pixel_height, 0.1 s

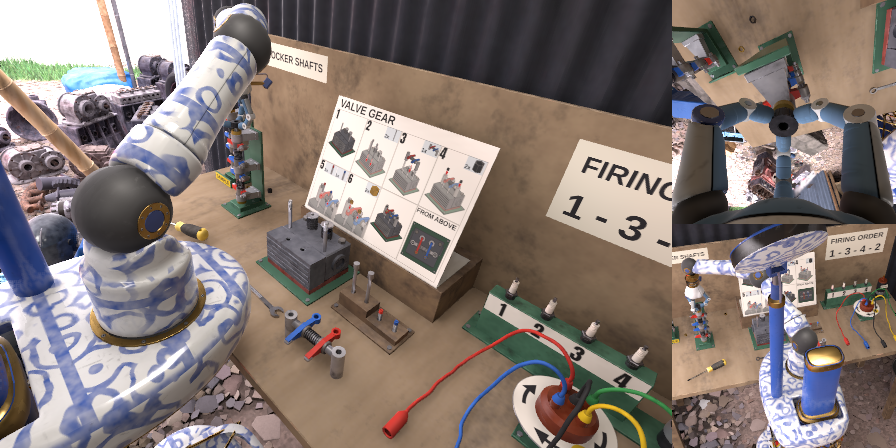R -249 351 1000, -1 100 0, -12 0 -99, 24, tips 0 -21 132, 17 10 131, -18 9 132. Base. Camera 609, 4 54 84, 100 -7 0

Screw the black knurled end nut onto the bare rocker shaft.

R235126258500511500485t500511494i484492489m515490489 B500500500
